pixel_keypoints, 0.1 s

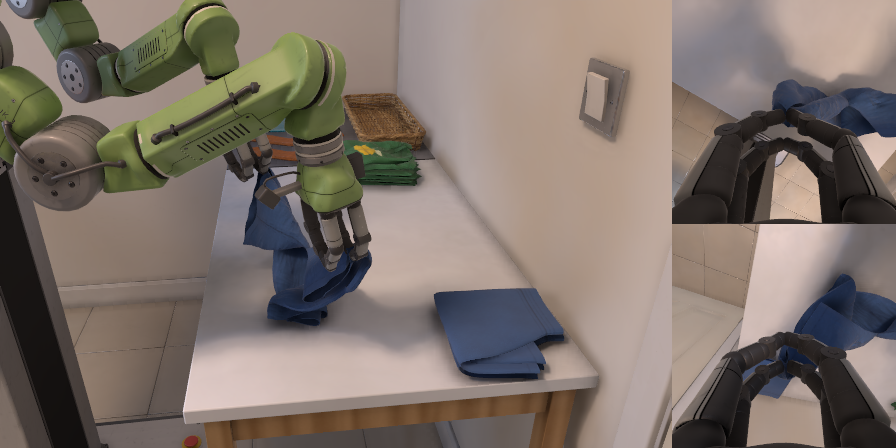R 6 42 769, 17 84 52, -46 -40 79, 0, tips 19 -4 147, 18 5 147, -18 9 145, -18 -7 145. L -148 -93 993, 18 82 54, 60 35 -72, 0, tips 19 8 144, 18 -6 142, -18 -5 142, -18 5 142. Base. Camera 1336, -1 -89 -45

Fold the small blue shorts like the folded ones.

R498407492519529495511519495t500530480i500458468m500462473r500537473 L399308501422405502416400502t500477486i500531480m500530480r500470480 B500500500
